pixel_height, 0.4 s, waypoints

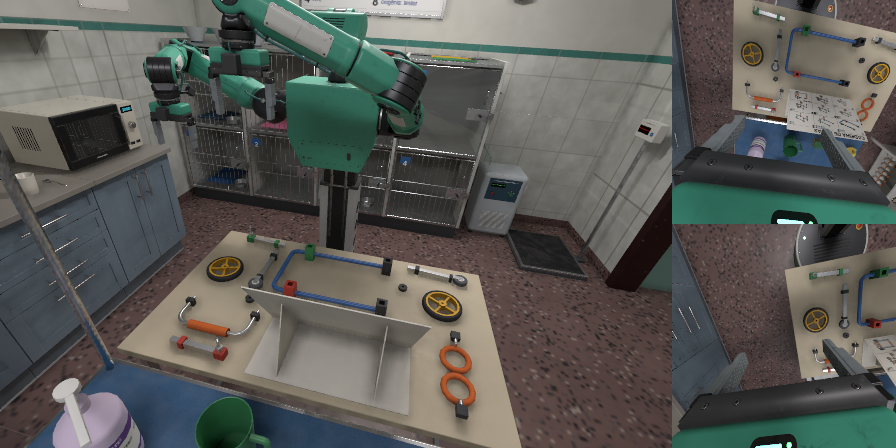R -494 324 986, 0 100 0, 97 0 -23, 110. L -193 155 710, 0 100 0, 97 0 -23, 110. Base. Camera 761, 3 52 85, 100 -5 0

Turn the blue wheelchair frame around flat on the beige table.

R177170355500550480500 L244110605500500500500 B500500500
